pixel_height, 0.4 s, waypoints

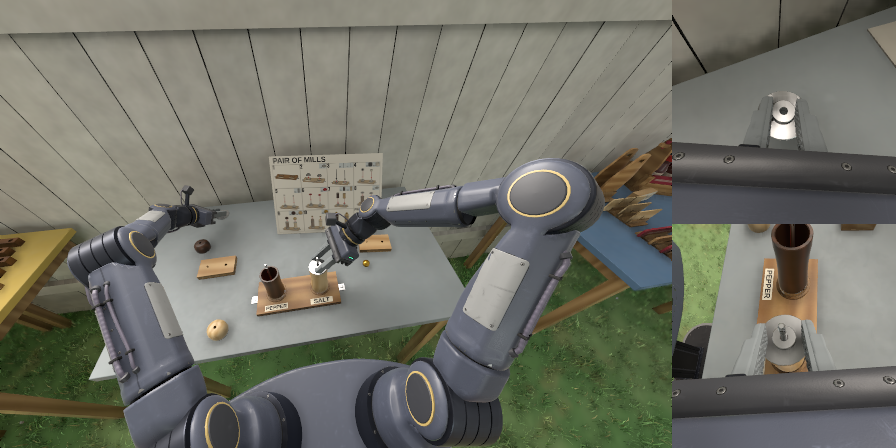R -50 544 352, -68 70 -20, -29 0 96, 34. L -461 623 640, 29 61 73, 93 0 -37, 21. Base. Camera 697, 0 73 68, 100 0 0

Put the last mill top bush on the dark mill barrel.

R318262154500500500501 L223219111500533499479 B500500500
